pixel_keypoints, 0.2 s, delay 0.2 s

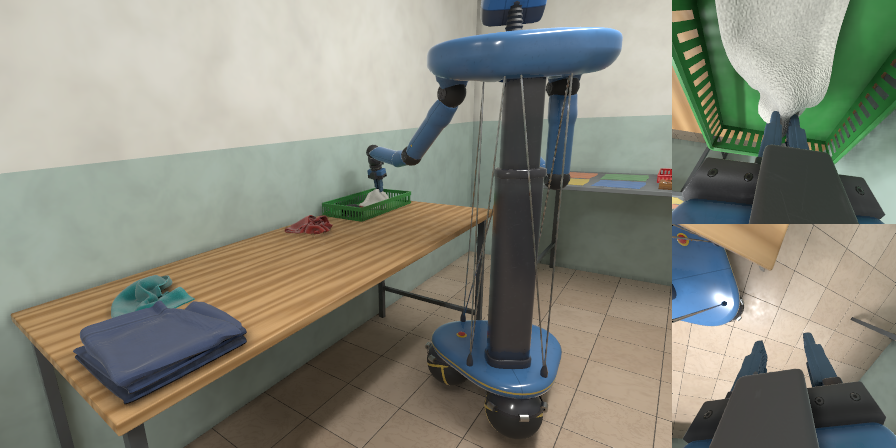R 906 -162 2045, 2 92 40, 8 -40 91, 50. L 247 -196 2292, 20 88 43, -77 -12 62, 11. Base. Camera 505, -5 -97 -26

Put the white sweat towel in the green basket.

R681416500 L539419504541449501544449506 B500500500
